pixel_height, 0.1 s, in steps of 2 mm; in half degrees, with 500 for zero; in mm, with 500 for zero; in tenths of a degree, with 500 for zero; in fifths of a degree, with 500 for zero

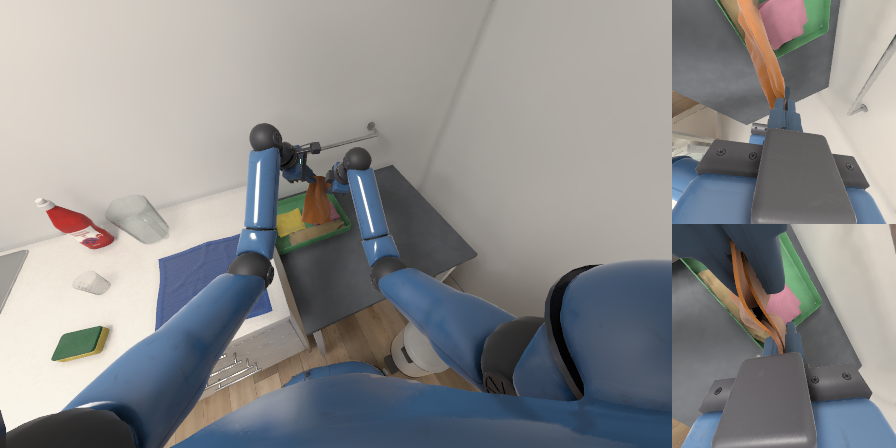R -20 572 607, -35 85 40, 5 -41 91, 9. L -82 492 575, 39 85 36, 5 -41 91, 4. Base. Head -10 52. Camera 1596, 0 79 61, 100 0 0

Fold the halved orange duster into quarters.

R329188512500500500501 L310177552500500500496 B500500500
